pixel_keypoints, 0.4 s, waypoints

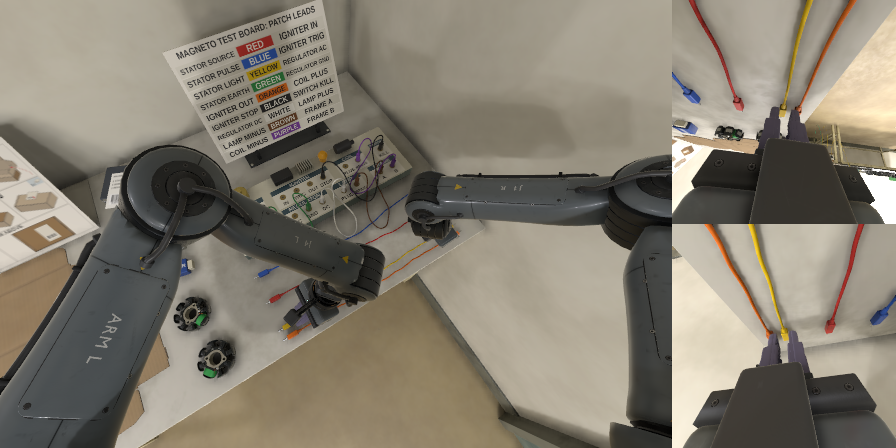R 295 15 751, 46 10 88, -49 -80 35, 15. L -87 224 659, -46 58 68, 49 80 -35, 15. Base. Head -3 66. Camera 736, 0 -40 -92

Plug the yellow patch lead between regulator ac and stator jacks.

R599501529614509516607495516 L481611528459653506453634505 E499500
